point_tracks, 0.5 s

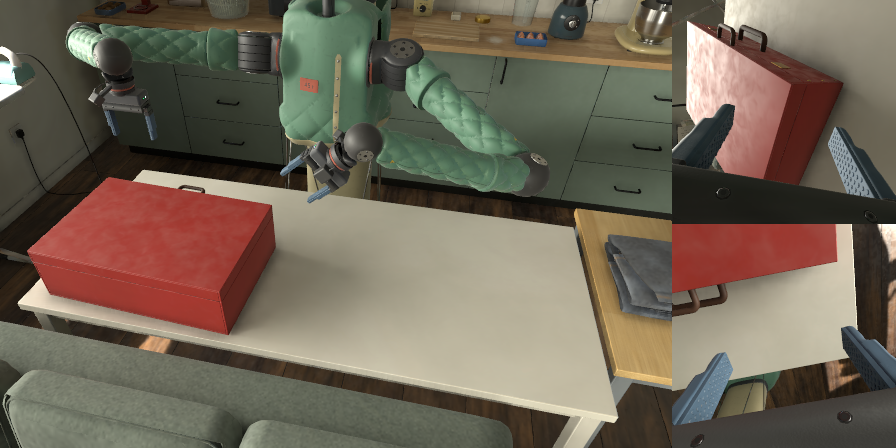R -547 -248 1346, -1 77 63, -98 -14 15, 100. L -91 -97 1230, -74 42 53, 65 67 37, 87. Base. Camera 1739, 1 -77 -64
0: (121.9, 89.7, 1.270)
1: (154.0, 133.9, 1.337)
2: (113.4, 129.0, 1.355)
10: (333.7, 160.3, 1.166)
11: (312.4, 198.5, 1.250)
12: (283.4, 168.5, 1.211)
base: (0.000, 0.000, 0.000)

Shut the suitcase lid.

10: (346.7, 149.0, 1.147)
11: (327.3, 190.1, 1.233)
12: (295.8, 159.8, 1.195)
